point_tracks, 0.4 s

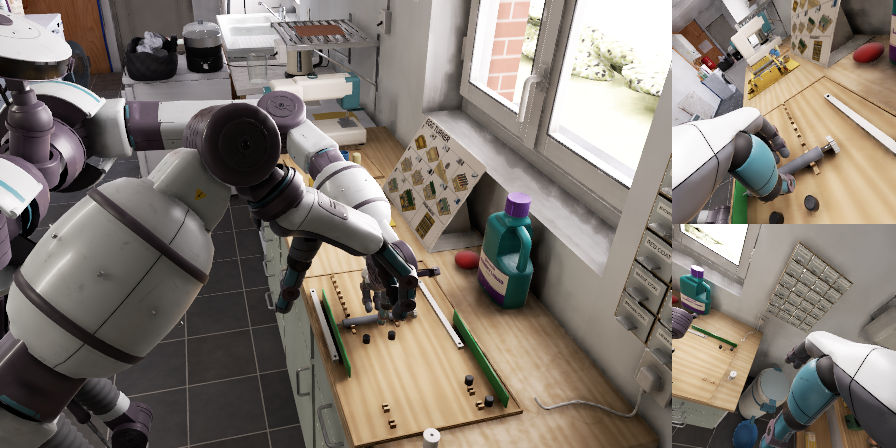R 7 96 692, -1 85 52, 100 -2 4, 119, tips 21 -14 152, 30 130 154, 6 130 155. L 103 211 1335, 0 85 52, 26 50 -83, 29, tips 21 -33 153, 29 -83 155, 5 -83 154. Base. Camera 922, 1 -85 -52
0: (342.0, 217.4, 0.629)
1: (285.0, 300.4, 0.689)
2: (395.4, 298.1, 0.695)
3: (0.021, -0.014, 0.152)
4: (0.030, 0.130, 0.154)
5: (0.006, 0.130, 0.155)
10: (379.7, 269.9, 1.272)
11: (380.7, 316.5, 1.314)
12: (374.2, 303.6, 1.355)
13: (0.021, -0.033, 0.153)
14: (0.029, -0.083, 0.155)
15: (0.005, -0.083, 0.154)
base: (0.000, 0.000, 0.000)

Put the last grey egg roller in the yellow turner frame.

0: (342.0, 218.2, 0.629)
1: (284.9, 301.1, 0.689)
2: (395.3, 298.8, 0.695)
3: (0.021, -0.013, 0.152)
10: (379.2, 273.8, 1.278)
11: (380.1, 320.1, 1.320)
12: (373.6, 307.2, 1.360)
14: (0.029, -0.082, 0.155)
15: (0.005, -0.082, 0.154)
